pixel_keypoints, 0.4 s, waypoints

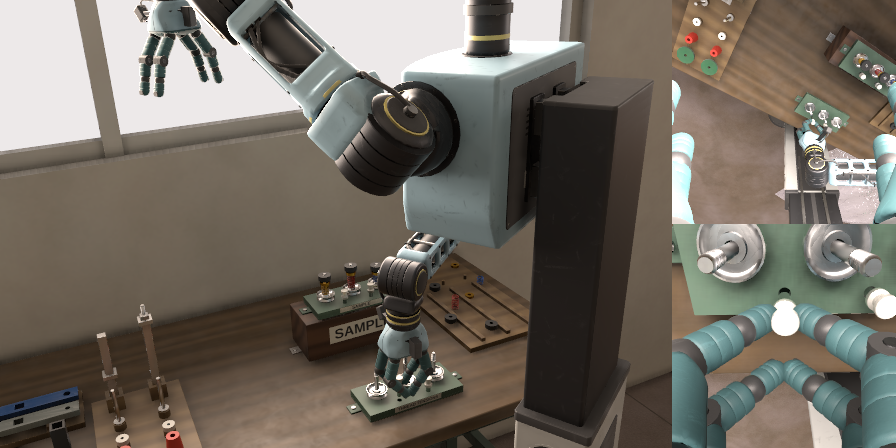R 124 294 1165, 5 92 40, 92 -20 35, 6, tips 19 -10 130, 19 12 131, -19 6 128, -19 -6 128. L -265 -245 1101, 5 93 37, 59 -33 73, 112, tips 19 66 131, 19 -66 131, -19 -66 131, -19 66 131. Base. Camera 777, -5 -93 -37

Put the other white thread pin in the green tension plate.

R566660504562745504571740502t500509496i500484493m500492495r500509496 L336177500375277500316296500 B500500500
